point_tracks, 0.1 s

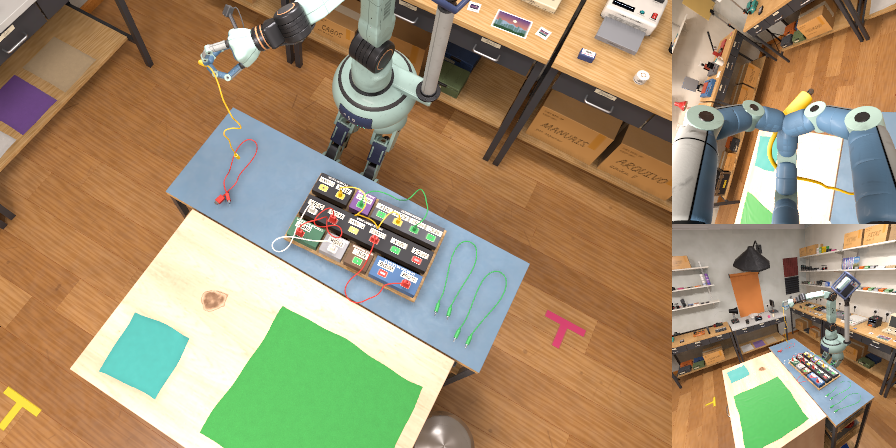R -333 -408 1319, -91 32 27, 31 10 94, 0, tips 0 -7 133, 5 4 130, -7 8 134. Base. Camera 1626, 2 -38 -92
0: (245.3, 44.2, 1.287)
1: (202.6, 61.9, 1.310)
2: (207.0, 65.0, 1.329)
3: (0.000, -0.007, 0.133)
4: (0.005, 0.004, 0.130)
5: (-0.007, 0.008, 0.134)
base: (0.000, 0.000, 0.000)

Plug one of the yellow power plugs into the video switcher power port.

0: (251.1, 43.0, 1.281)
1: (206.0, 60.9, 1.287)
2: (212.9, 67.0, 1.320)
3: (0.000, 0.013, 0.115)
4: (-0.015, -0.009, 0.109)
5: (0.017, -0.009, 0.106)
